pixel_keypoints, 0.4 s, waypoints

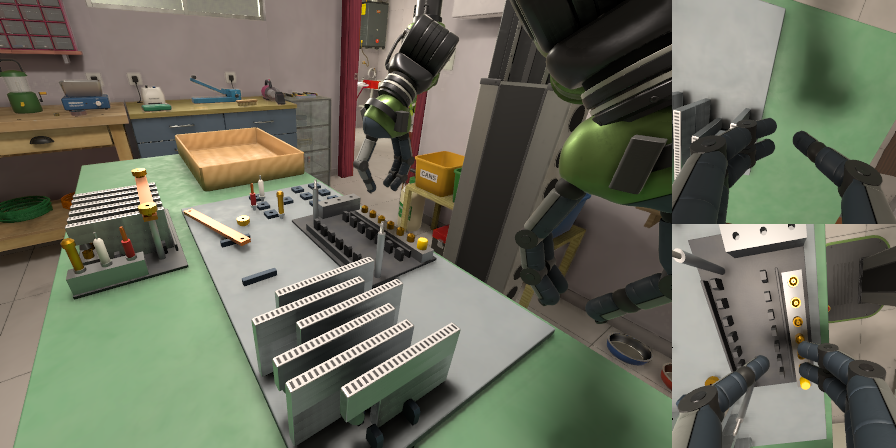R 87 -79 590, -2 88 47, 87 -22 44, 28, tips 0 -23 146, 12 22 147, -12 22 147. L 201 57 260, -2 88 47, 66 36 -65, 16, tips 0 17 145, 12 -16 146, -12 -16 146. Base. Camera 348, 2 -88 -47

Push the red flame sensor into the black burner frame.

R459315599448408597473406586t500500500i500500500m500501500 L809389499768621493711584505t500500500i500500500m500500500 B500500500
